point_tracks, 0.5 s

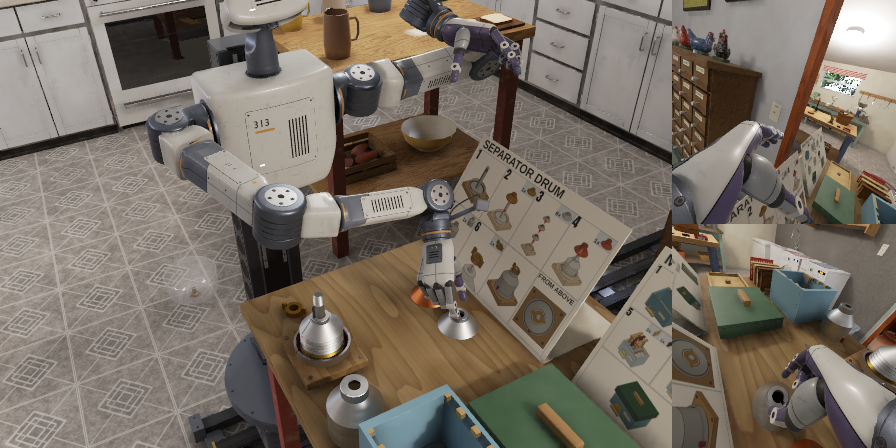R 248 163 1228, 41 82 39, -36 54 -76, 28, tips 15 17 124, 15 77 125, 7 43 74, -10 40 66, -21 39 60. L 285 -296 1169, 6 92 -39, -95 17 26, 96, tips 15 12 123, 21 -106 124, 4 -106 125, -13 -107 122, -28 -104 102. Camera 913, -5 -81 -58
0: (437.9, 256.0, 1.181)
1: (460.7, 296.2, 1.246)
2: (455.7, 311.6, 1.209)
3: (0.015, 0.017, 0.124)
4: (0.015, 0.077, 0.125)
5: (0.007, 0.043, 0.074)
6: (-0.010, 0.040, 0.066)
7: (-0.021, 0.039, 0.060)
10: (474.4, 19.3, 1.215)
11: (453.3, 75.7, 1.184)
12: (514.6, 61.4, 1.154)
13: (0.015, 0.012, 0.123)
14: (0.021, -0.106, 0.124)
15: (0.004, -0.106, 0.125)
16: (-0.013, -0.107, 0.122)
17: (-0.028, -0.104, 0.102)

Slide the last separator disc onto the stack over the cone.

0: (437.2, 264.9, 1.193)
1: (459.9, 304.3, 1.259)
2: (454.9, 319.7, 1.222)
7: (-0.021, 0.040, 0.059)
10: (474.5, 19.3, 1.215)
11: (453.4, 75.7, 1.184)
12: (514.7, 61.5, 1.154)
